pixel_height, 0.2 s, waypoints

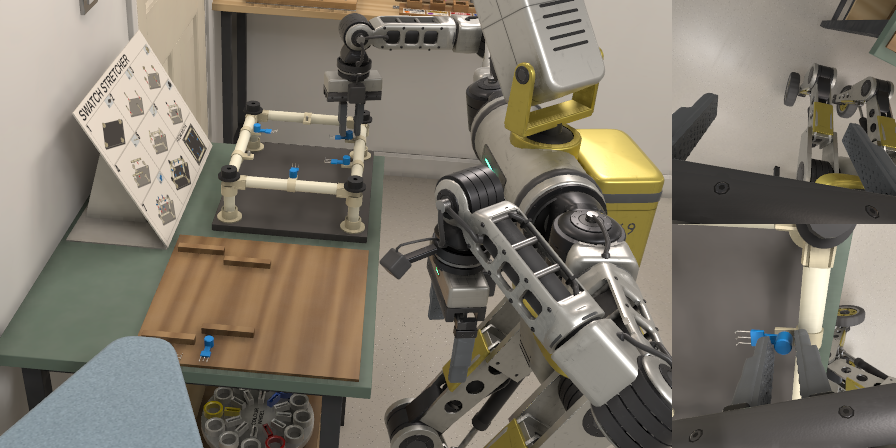R 70 794 1639, 0 100 0, 98 0 20, 20. L 175 696 850, 0 100 0, -11 0 99, 110. Base. Camera 920, 3 53 85, 100 -5 0

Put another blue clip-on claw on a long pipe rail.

R349128126500500500509
